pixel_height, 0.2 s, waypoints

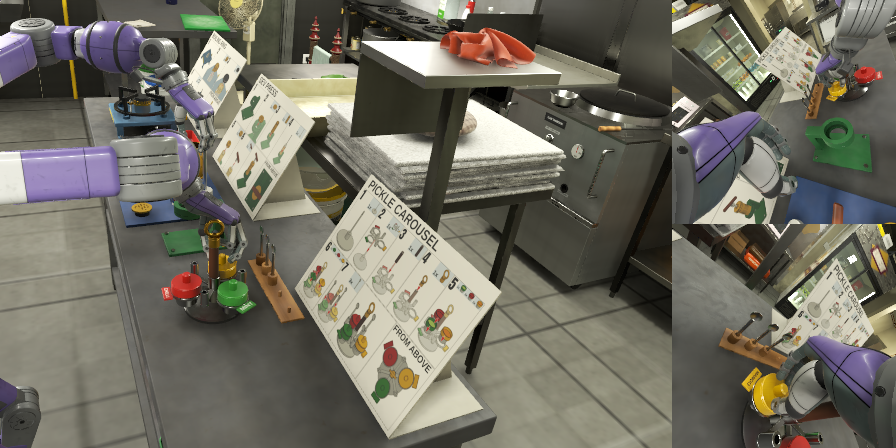R -167 660 993, 6 97 -25, 100 -6 1, 26, tips 15 26 125, 24 67 125, 6 67 125, -10 40 66. L -285 546 1291, 1 100 0, -92 1 40, 33, tips 15 -23 124, 24 -70 125, 6 -70 125, -10 -40 66. Base. Camera 748, 5 49 87, 99 -11 0

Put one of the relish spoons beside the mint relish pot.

R223245110501498500501t500500500i500500500m500500500r500501499 L193143202t500500500i500500500r500500500 B500500500
